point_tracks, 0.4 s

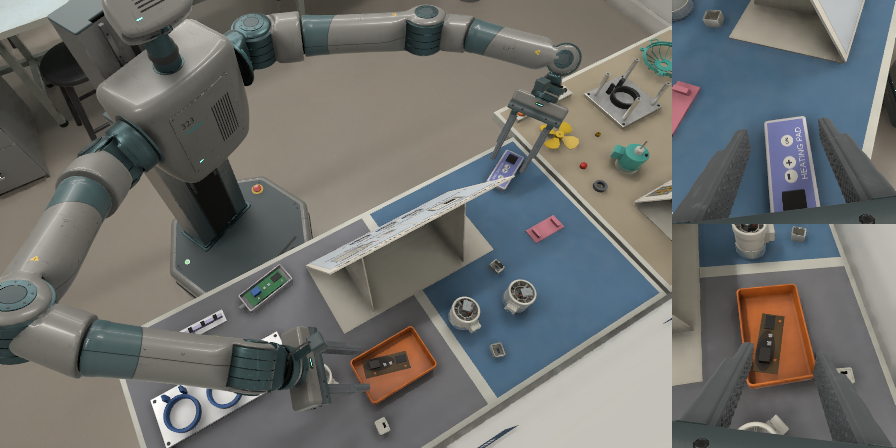R 40 276 874, 65 24 72, 21 85 -48, 60. L 439 -159 1165, -34 85 41, -82 -48 30, 68. Base. Camera 1029, -4 -48 -87
0: (312.8, 366.9, 0.788)
1: (351.2, 347.4, 0.893)
2: (361.0, 389.4, 0.855)
10: (532.4, 115.7, 1.115)
11: (492.0, 152.8, 1.178)
12: (524.5, 167.8, 1.151)
base: (0.000, 0.000, 0.000)

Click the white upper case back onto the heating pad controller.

10: (529.3, 121.2, 1.121)
11: (489.3, 157.8, 1.184)
12: (521.5, 172.9, 1.158)
